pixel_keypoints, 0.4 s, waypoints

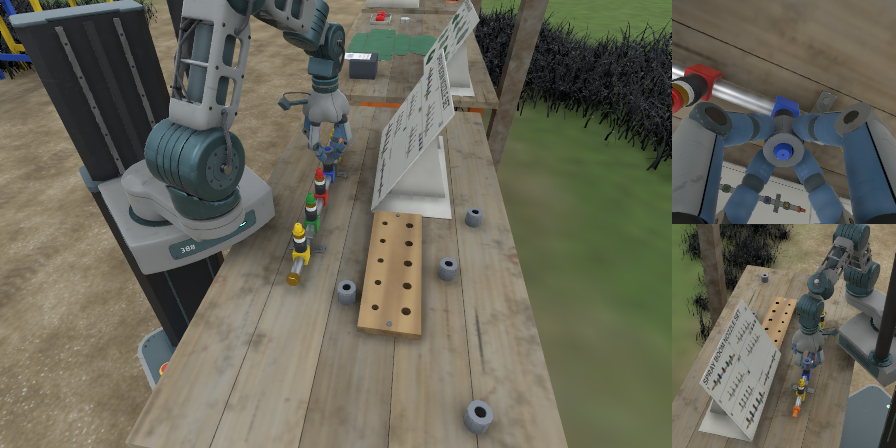R -21 -185 965, 2 76 65, 53 -56 64, 27, tips 0 -24 156, 24 0 157, 0 23 157, -23 0 157. Base. Camera 588, -2 -76 -65

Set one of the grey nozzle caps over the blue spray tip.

R489323502485391515497390487t500512495i480500490m500480490r520500490 B500500500
